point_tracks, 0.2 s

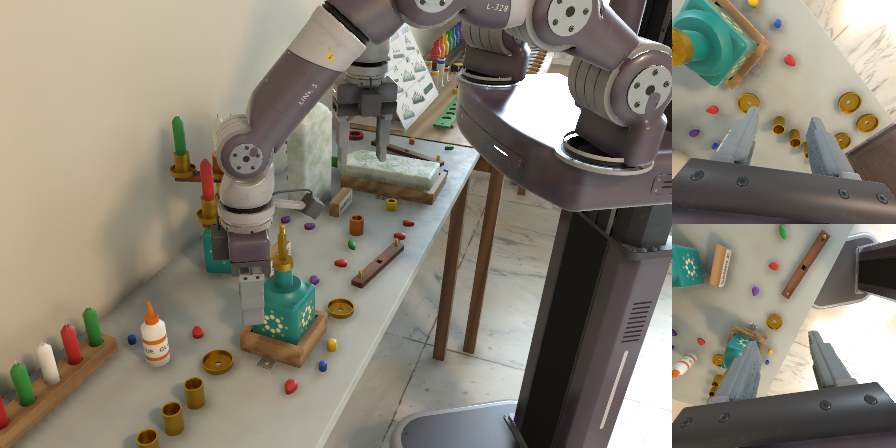R 43 -118 996, -2 87 49, 98 -7 18, 55. L -115 105 815, -3 87 49, 20 48 -85, 55. Base. Camera 659, 2 -87 -49
0: (364.2, 80.7, 0.938)
1: (338.7, 153.4, 0.990)
2: (382.6, 151.1, 1.003)
10: (246.2, 222.9, 0.756)
11: (252.3, 317.0, 0.783)
12: (248.1, 284.2, 0.847)
base: (0.000, 0.000, 0.000)

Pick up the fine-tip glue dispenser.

0: (363.8, 80.9, 0.938)
1: (338.4, 153.5, 0.990)
2: (382.4, 151.2, 1.003)
10: (245.8, 223.1, 0.756)
11: (251.9, 317.2, 0.783)
12: (247.8, 284.4, 0.847)
base: (0.032, 0.043, -0.112)
